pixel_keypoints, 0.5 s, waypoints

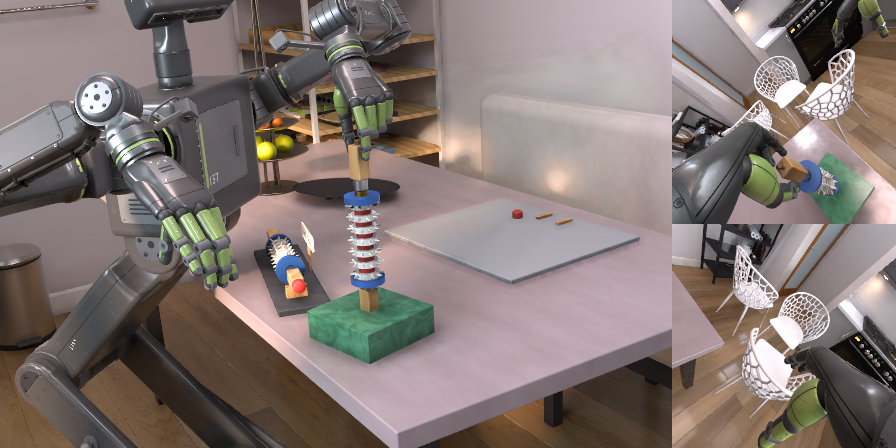R -172 49 1012, 8 95 31, 76 14 -64, 96, tips 15 -12 123, 21 106 124, 4 106 125, -13 107 122, -28 104 102. L 35 -118 1301, 7 95 30, -37 -25 90, 24, tips 15 -20 125, 15 -74 126, 6 -43 74, -10 -40 65, -22 -39 58. Base. Camera 604, -8 -95 -30

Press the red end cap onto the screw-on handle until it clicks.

R347416500330545500391571501 L521236503521348502530353505t501501500i500500500m500500499r500500501l501500502 B500500500
